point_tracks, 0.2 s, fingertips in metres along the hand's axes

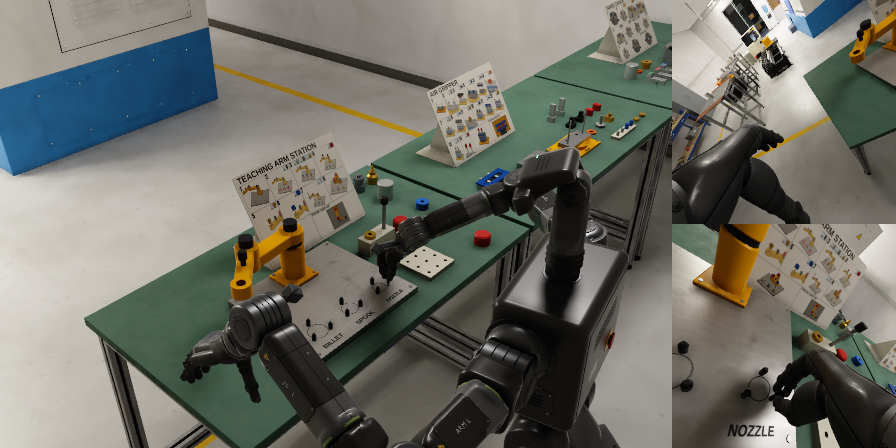R 148 144 1970, 3 85 53, -45 -46 77, 2, tips 15 37 124, 24 53 125, 6 56 125, -10 43 56, -22 42 51. L -183 268 1182, 3 85 53, 83 28 -49, 96, tips 15 12 123, 21 -106 124, 4 -106 125, -13 -107 122, -28 -104 102. Base. Camera 1234, -3 -85 -53
0: (387.5, 238.5, 1.906)
1: (389.2, 276.0, 1.961)
2: (385.2, 271.9, 1.978)
3 thumb: (0.015, 0.037, 0.124)
4 index: (0.024, 0.053, 0.125)
5 middle: (0.006, 0.056, 0.125)
6 ring: (-0.010, 0.043, 0.056)
7 little: (-0.022, 0.042, 0.051)
10: (218.9, 327.0, 1.118)
11: (253.7, 394.7, 1.154)
12: (202.1, 368.2, 1.211)
13 thumb: (0.015, 0.012, 0.123)
14 index: (0.021, -0.106, 0.124)
15 middle: (0.004, -0.106, 0.125)
16 ring: (-0.013, -0.107, 0.122)
17 little: (-0.028, -0.104, 0.102)
base: (0.000, 0.000, 0.000)

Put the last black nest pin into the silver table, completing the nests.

0: (387.6, 240.6, 1.909)
1: (389.0, 277.8, 1.965)
2: (385.5, 274.1, 1.981)
3 thumb: (0.016, 0.046, 0.121)
4 index: (0.023, 0.049, 0.123)
5 middle: (0.006, 0.049, 0.122)
7 little: (-0.021, 0.041, 0.051)
10: (218.7, 327.1, 1.118)
11: (253.5, 394.8, 1.154)
12: (202.0, 368.4, 1.211)
